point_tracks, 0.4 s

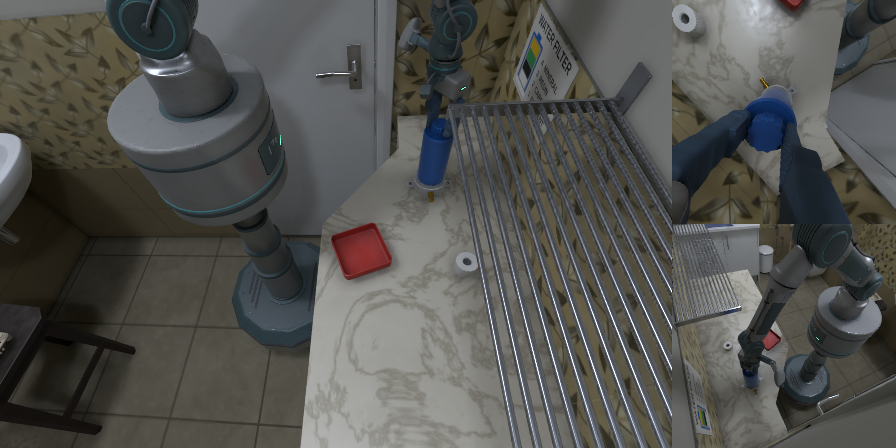R 244 -255 840, 10 54 83, -59 -64 49, 43. Camera 798, -10 -56 -83
0: (440.7, 77.0, 0.740)
1: (442.4, 126.9, 0.825)
2: (424.0, 114.4, 0.855)

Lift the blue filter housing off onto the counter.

0: (438.6, 81.4, 0.732)
1: (442.3, 124.8, 0.828)
2: (420.2, 125.8, 0.834)
